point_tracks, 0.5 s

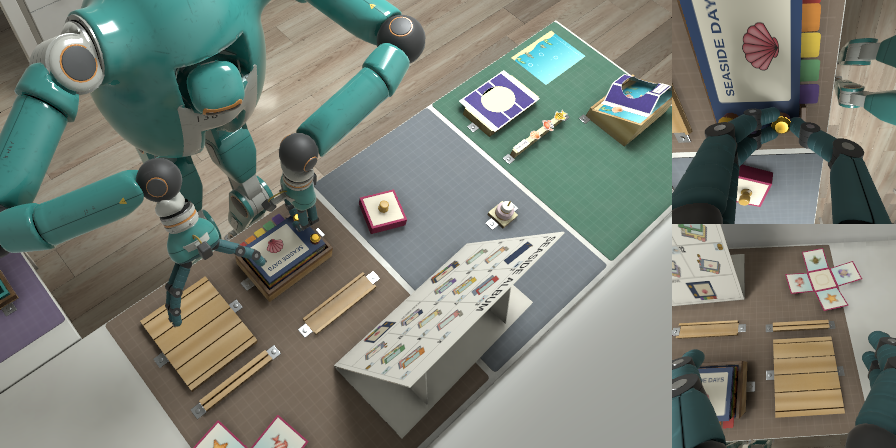R -208 123 1094, 34 83 44, -76 52 -38, 126, tips 0 -93 133, 12 92 135, -12 91 135. L -84 -17 1317, -7 49 87, -58 -73 36, 10, tips 0 14 145, 12 -13 145, -12 -13 145. Base. Camera 2016, 6 -49 -87
0: (189.6, 236.5, 1.041)
1: (252.4, 269.0, 1.122)
2: (184.4, 314.5, 1.066)
3: (0.000, -0.093, 0.133)
4: (0.012, 0.092, 0.135)
5: (-0.012, 0.091, 0.135)
10: (296.8, 185.4, 1.212)
11: (292.3, 210.4, 1.322)
12: (299.9, 220.3, 1.311)
13: (0.000, 0.014, 0.145)
14: (0.012, -0.013, 0.145)
15: (-0.012, -0.013, 0.145)
base: (0.000, 0.000, 0.000)

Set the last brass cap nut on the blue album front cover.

0: (189.6, 236.3, 1.041)
1: (252.5, 268.8, 1.122)
2: (184.5, 314.3, 1.066)
10: (298.7, 185.2, 1.213)
11: (299.5, 211.6, 1.322)
12: (295.8, 218.9, 1.313)
13: (0.000, -0.003, 0.137)
14: (0.012, 0.001, 0.139)
15: (-0.012, 0.001, 0.139)
